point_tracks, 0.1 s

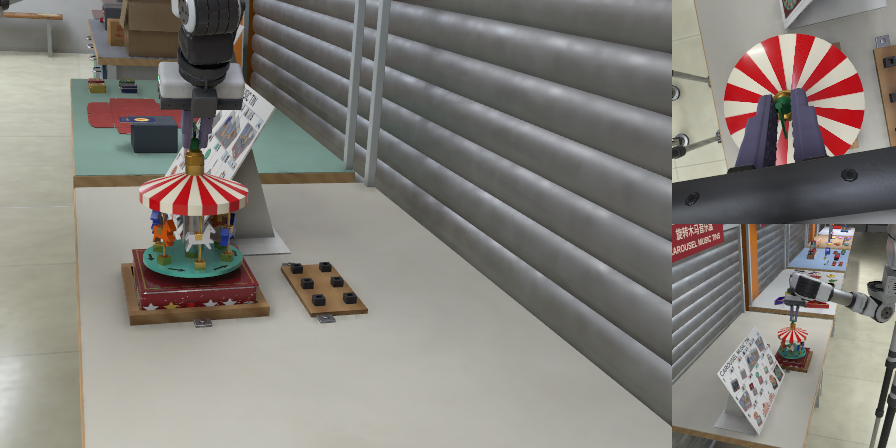R -205 -125 1167, -21 66 72, 95 -4 31, 13. Base. Camera 509, 7 -95 -31
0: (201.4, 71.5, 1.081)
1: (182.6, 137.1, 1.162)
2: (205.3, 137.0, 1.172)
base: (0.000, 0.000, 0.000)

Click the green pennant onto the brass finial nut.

0: (201.4, 79.1, 1.086)
1: (186.8, 144.3, 1.169)
2: (200.7, 144.2, 1.175)
